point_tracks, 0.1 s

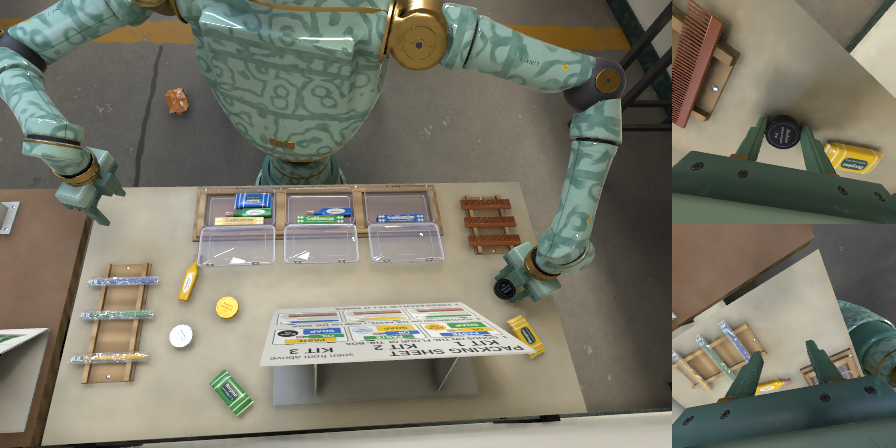R -458 -37 830, -6 45 89, 21 -87 46, 60. L 395 145 935, -14 48 87, 43 82 -38, 46. Base. Camera 883, 6 -45 -89
0: (80.8, 171.4, 0.723)
1: (100.5, 221.7, 0.812)
2: (118.7, 188.5, 0.848)
10: (537.2, 265.8, 0.831)
11: (515.9, 299.0, 0.922)
12: (498.8, 273.6, 0.947)
base: (0.000, 0.000, 0.000)

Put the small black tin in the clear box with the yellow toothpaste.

0: (80.7, 171.4, 0.723)
1: (100.4, 221.8, 0.812)
2: (118.6, 188.6, 0.848)
10: (538.6, 264.8, 0.826)
11: (515.8, 296.4, 0.919)
12: (501.1, 274.7, 0.940)
